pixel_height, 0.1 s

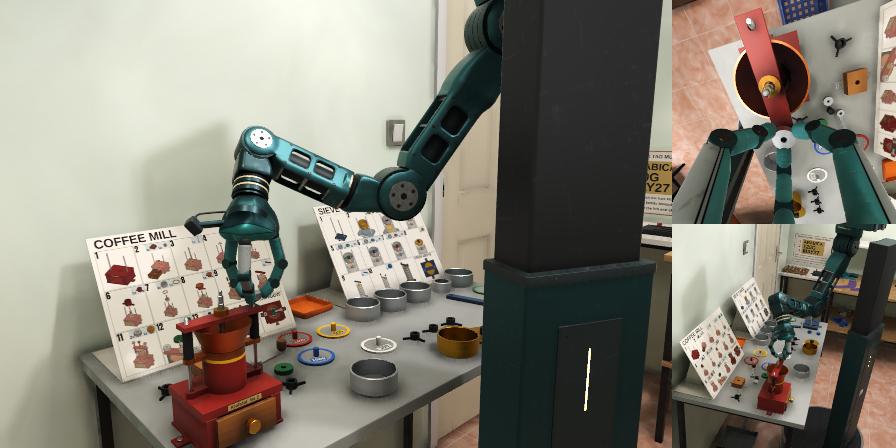R -143 266 843, 0 100 0, 6 0 100, 22, tips 0 -19 152, 17 10 152, -16 9 151. Base. Camera 481, 0 18 98, 100 2 0

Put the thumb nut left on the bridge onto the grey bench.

R253279235500502500485t500507497i491495496m508495497 B500500500
